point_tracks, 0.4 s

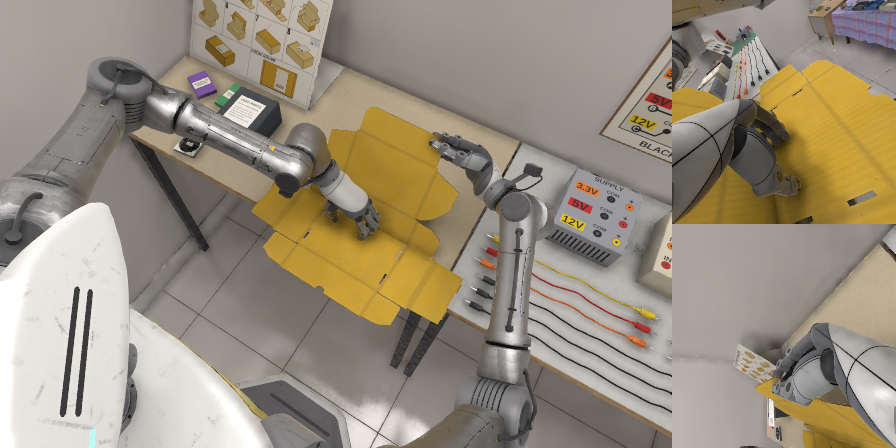R 204 -164 931, -90 -43 6, 30 -51 80, 1, tips 17 40 134, 25 57 136, 6 57 136, -11 56 131. L 28 5 1061, 2 48 88, -87 -43 26, 56, tips 13 -14 134, 25 -87 135, 6 -87 135, -11 -88 131. Base. Camera 1751, -2 -48 -88
0: (491.4, 166.7, 0.925)
1: (435.9, 143.4, 0.923)
2: (437.2, 139.5, 0.940)
3: (0.017, 0.040, 0.134)
4: (0.025, 0.057, 0.136)
5: (0.006, 0.057, 0.136)
6: (-0.011, 0.056, 0.131)
10: (347.3, 197.5, 0.956)
11: (332.8, 218.1, 1.071)
12: (361.9, 232.4, 1.051)
13: (0.013, -0.014, 0.134)
14: (0.025, -0.087, 0.135)
15: (0.006, -0.087, 0.135)
16: (-0.011, -0.088, 0.131)
base: (0.000, 0.000, 0.000)

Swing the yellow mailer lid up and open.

0: (491.1, 167.9, 0.923)
1: (435.3, 144.9, 0.922)
2: (436.7, 140.7, 0.937)
3: (0.022, 0.078, 0.114)
4: (0.021, 0.036, 0.125)
5: (0.005, 0.046, 0.130)
6: (-0.011, 0.050, 0.128)
10: (345.9, 199.7, 0.967)
11: (334.9, 221.8, 1.079)
12: (358.2, 233.1, 1.063)
13: (0.014, -0.020, 0.134)
14: (0.025, -0.087, 0.136)
15: (0.006, -0.087, 0.136)
16: (-0.011, -0.087, 0.131)
